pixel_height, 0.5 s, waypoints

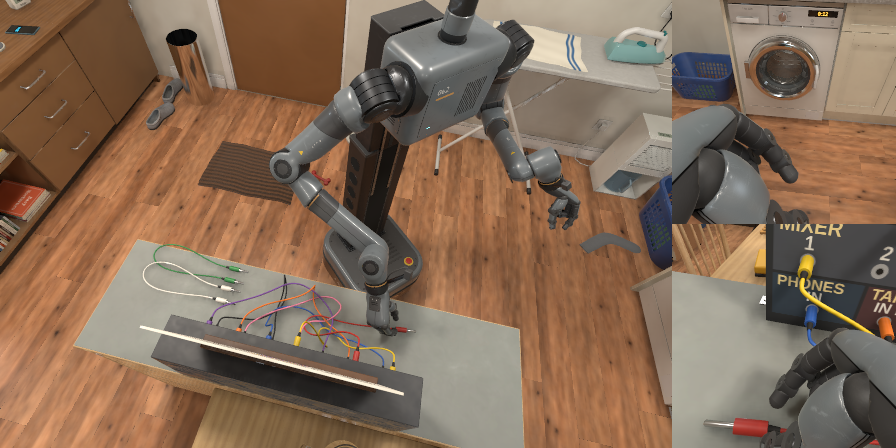R 215 1033 302, 50 86 -6, -34 14 -93, 10, tips 17 28 124, 25 65 125, 6 44 75, -13 40 67. L 727 909 579, -1 83 -56, -97 -14 -19, 12, tips 17 -27 123, 25 -66 125, 6 -44 75, -13 -40 67. Base. Camera 1076, 4 85 52, 100 -5 0

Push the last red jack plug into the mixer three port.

R395326017501502500497t500502500i500497501m500500500r500500500 L558223167t500501500i500500500m500500499r500500500 B500500500
